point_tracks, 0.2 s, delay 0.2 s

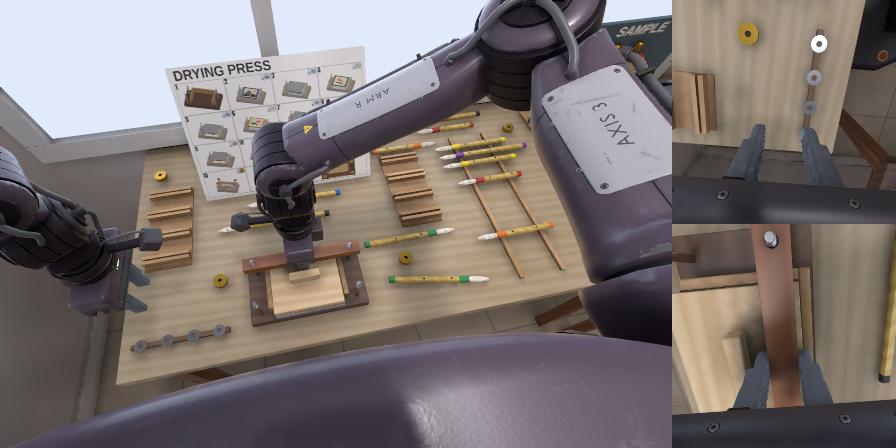R -69 62 655, 0 51 86, -19 -85 50, 25. L -326 115 540, 0 52 86, 20 84 -51, 35. Base. Head -12 59. Camera 1456, 0 -51 -86
0: (294.2, 223.8, 0.552)
1: (302.1, 264.3, 0.644)
2: (299.0, 244.1, 0.666)
10: (91.8, 262.8, 0.437)
11: (136.3, 308.7, 0.526)
12: (139.9, 277.5, 0.554)
base: (0.000, 0.000, 0.000)
head: (-0.202, 1.030)

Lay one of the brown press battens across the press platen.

0: (294.3, 225.2, 0.556)
1: (302.8, 268.8, 0.644)
2: (298.6, 242.0, 0.674)
10: (91.9, 262.7, 0.438)
11: (136.4, 308.6, 0.527)
12: (139.9, 277.4, 0.554)
head: (-0.199, 1.027)
